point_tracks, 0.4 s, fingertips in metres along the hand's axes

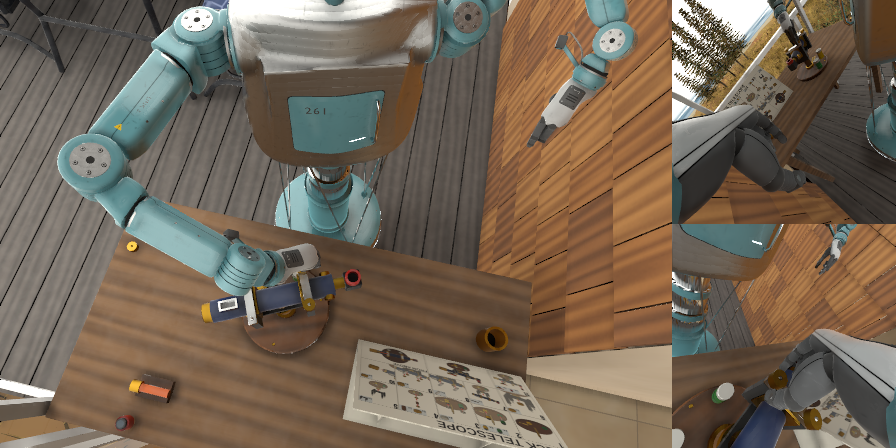R -76 94 910, -2 34 94, 93 -35 15, 22, tips 15 21 124, 15 72 125, 6 44 74. L 461 -209 957, -2 35 94, 56 -77 30, 33, tips 15 -14 124, 15 -80 125, 6 -44 74. Base. Camera 1122, 2 -34 -94
0: (296.6, 250.8, 0.797)
1: (291.0, 269.9, 0.907)
2: (308.9, 263.0, 0.913)
3 thumb: (0.015, 0.021, 0.124)
4 index: (0.015, 0.072, 0.125)
5 middle: (0.006, 0.044, 0.074)
10: (564.7, 98.8, 0.845)
11: (541.2, 123.3, 0.965)
12: (531.6, 139.8, 0.949)
13 thumb: (0.015, -0.014, 0.124)
14 index: (0.015, -0.080, 0.125)
15 middle: (0.006, -0.044, 0.074)
base: (0.000, 0.000, 0.000)

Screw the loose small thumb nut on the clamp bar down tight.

0: (296.7, 250.8, 0.798)
1: (295.7, 271.9, 0.906)
2: (304.6, 260.8, 0.915)
3 thumb: (0.015, 0.030, 0.124)
4 index: (0.015, 0.063, 0.124)
10: (564.9, 99.0, 0.845)
11: (541.4, 123.4, 0.966)
12: (531.7, 140.0, 0.950)
14 index: (0.016, -0.080, 0.125)
